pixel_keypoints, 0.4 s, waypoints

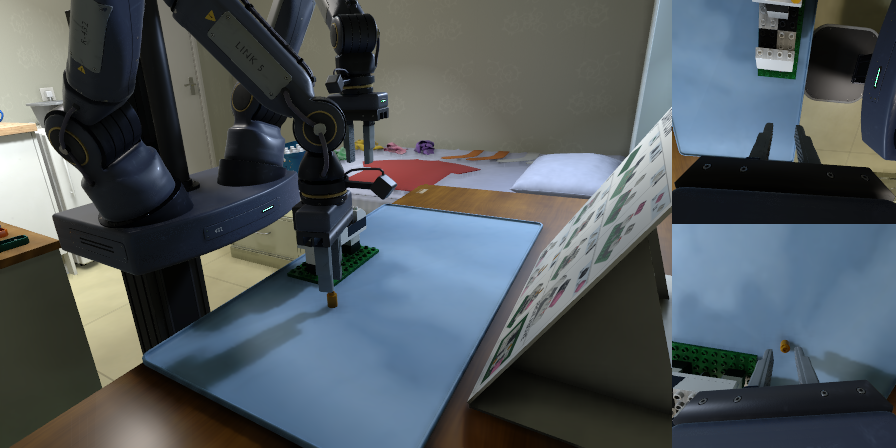R -8 79 642, 6 94 34, -31 34 -89, 30. L 47 -134 861, 7 94 34, -84 -14 53, 30. Base. Camera 346, -7 -94 -34

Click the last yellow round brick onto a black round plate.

R490490511501590510490615511 L519305500 B500500500
